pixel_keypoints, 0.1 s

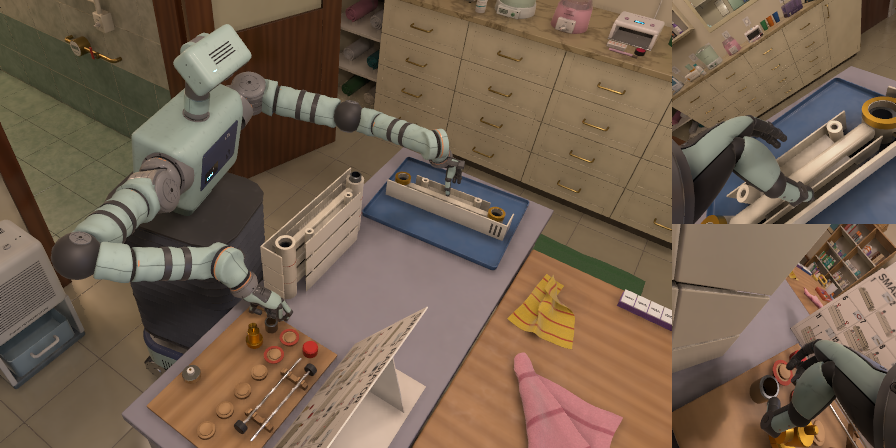R -155 223 1311, -4 72 69, 96 21 -17, 28, tips 13 11 91, 13 67 92, 5 36 62. L 345 -112 1632, 13 85 51, -50 50 -70, 66, tips 13 0 104, 18 -79 106, 3 -79 105. Base. Camera 1968, 4 -72 -69

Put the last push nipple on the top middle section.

R432589500427634499443641500t500500500i500500500m500500500 L614387500609453498620432502t500501500i500500500m500500500 B500500500
